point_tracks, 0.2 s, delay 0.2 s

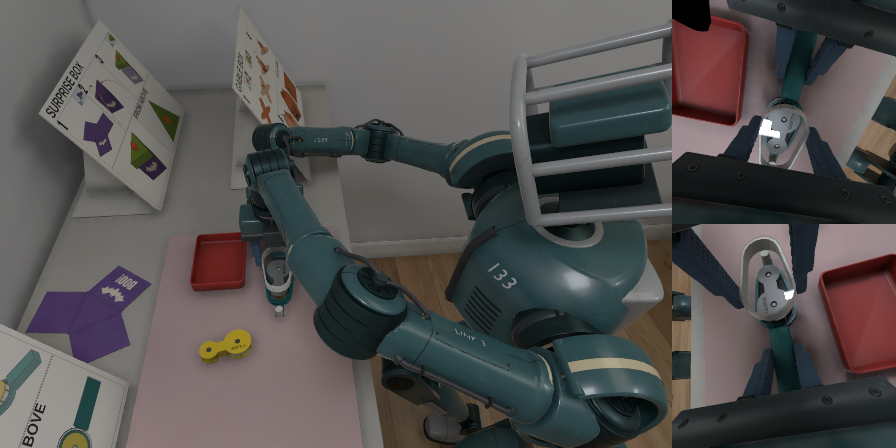R -117 39 942, 4 98 17, -100 5 -8, 27. L -110 63 866, -2 70 71, 100 -6 8, 58. Base. Camera 1580, 2 -70 -71
0: (273.9, 183.4, 0.921)
1: (289.1, 241.6, 0.944)
2: (265.9, 242.8, 0.940)
10: (271.2, 210.3, 0.781)
11: (297.3, 255.3, 0.869)
12: (255.2, 257.9, 0.863)
base: (0.000, 0.000, 0.000)

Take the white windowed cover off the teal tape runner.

0: (274.0, 183.7, 0.920)
1: (292.8, 241.7, 0.945)
2: (262.2, 243.3, 0.940)
10: (272.0, 211.9, 0.771)
11: (295.5, 257.5, 0.859)
12: (258.4, 259.8, 0.853)
